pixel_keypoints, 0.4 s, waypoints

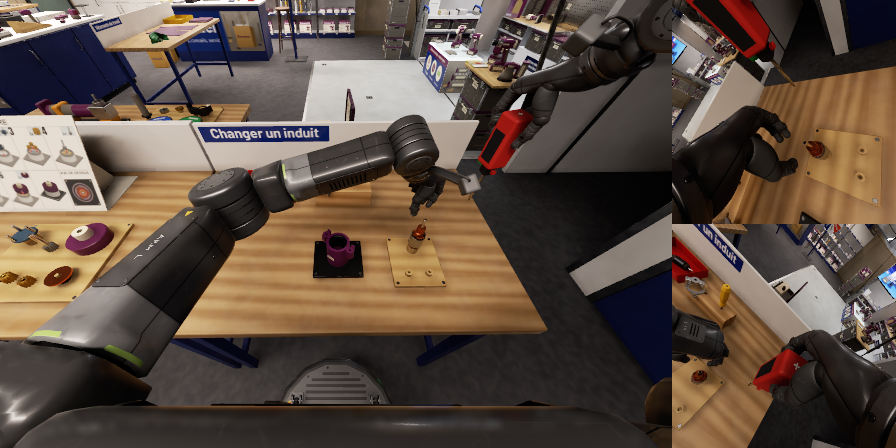R 335 -174 436, 1 64 77, -22 -75 63, 36, tips 16 20 124, 24 71 125, 6 71 125, -10 43 56, -22 41 51. L 205 -43 543, 0 64 77, -74 52 -43, 34, tips 15 -22 124, 23 -71 125, 6 -71 126, -10 -40 66, -22 -39 60. Base. Head 0 50. Camera 574, 0 -64 -77

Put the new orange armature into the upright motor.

R715255498677373509663358488t502535488i499484496m499484495r500499500l500500500 L602446576579508563592490564t500500500m500500500r500500500l500500500 B500500500
